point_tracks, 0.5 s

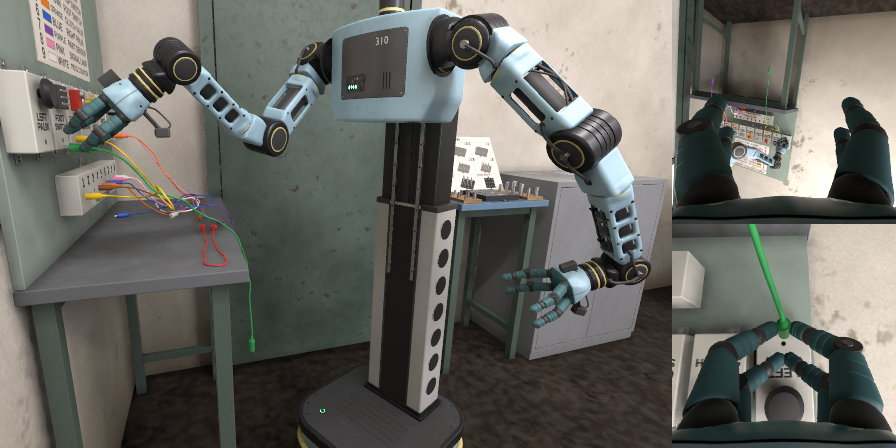R -457 -155 686, -74 66 -11, 34 22 -91, 9, tips 18 -13 130, 19 12 130, -19 6 128, -19 -6 127. L 407 163 839, -93 35 11, 2 36 -93, 112, tips 19 66 131, 19 -66 131, -19 -66 131, -19 66 131. Base. Camera 1101, 2 -97 -24
0: (133.1, 94.3, 0.699)
1: (81.4, 135.9, 0.699)
2: (77.0, 136.2, 0.673)
3: (0.018, -0.013, 0.130)
4: (0.019, 0.012, 0.130)
5: (-0.019, 0.006, 0.128)
6: (-0.019, -0.006, 0.127)
10: (576.2, 279.3, 0.825)
11: (536.7, 315.1, 0.777)
12: (507.9, 282.5, 0.900)
13: (0.019, 0.066, 0.131)
14: (0.019, -0.066, 0.131)
15: (-0.019, -0.066, 0.131)
16: (-0.019, 0.066, 0.131)
base: (0.000, 0.000, 0.000)

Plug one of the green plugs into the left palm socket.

0: (140.8, 96.1, 0.704)
1: (89.4, 137.9, 0.700)
2: (86.6, 138.3, 0.682)
3: (0.018, -0.002, 0.126)
4: (0.021, -0.003, 0.124)
5: (-0.019, -0.003, 0.123)
6: (-0.019, 0.003, 0.123)
10: (576.2, 279.2, 0.825)
11: (536.7, 315.0, 0.777)
12: (508.0, 282.5, 0.900)
